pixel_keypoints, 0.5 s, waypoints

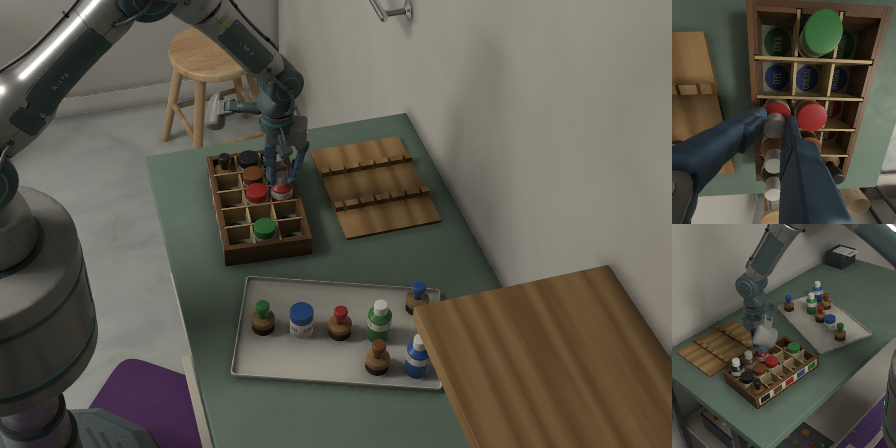R -124 -98 1959, -6 70 71, -100 -7 -2, 23. Base. Camera 1432, 4 -70 -72

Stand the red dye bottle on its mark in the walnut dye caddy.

R440360500453429500426426500 B500500500
